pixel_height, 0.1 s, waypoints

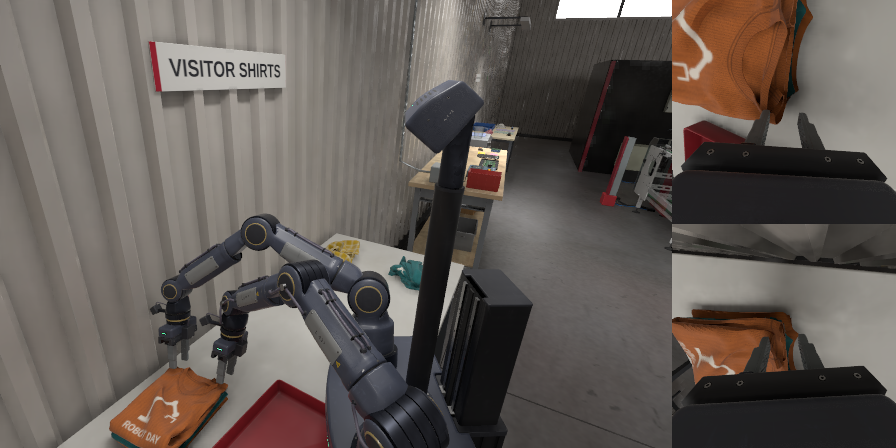R -438 815 838, 1 96 -27, 29 26 92, 40. L -285 815 789, -16 96 -22, 29 26 92, 40. Base. Camera 889, 2 39 92, 100 -4 0

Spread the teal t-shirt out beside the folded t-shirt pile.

R181357074501500500500 L227371074501500500500 B500500500
